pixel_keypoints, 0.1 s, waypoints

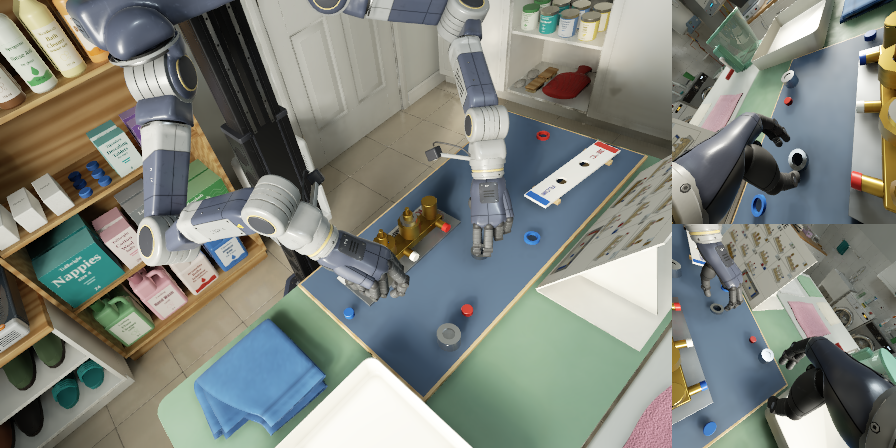R 66 104 711, 22 66 72, 95 3 -32, 52, tips 15 13 124, 24 80 125, 6 80 126, -10 40 66, -21 39 60. L 304 31 884, 22 66 72, 13 -75 65, 47, tips 15 -15 125, 24 -77 126, 6 -78 125, -9 -40 66, -21 -39 60. Base. Camera 780, -22 -66 -71

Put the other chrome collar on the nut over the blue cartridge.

R525523500515588501560594498t500499500i500500500m500500500r500500500l500500500 L644464505641507502644541507t500500500i500500500m500500500r500500500l500500500 B500500500
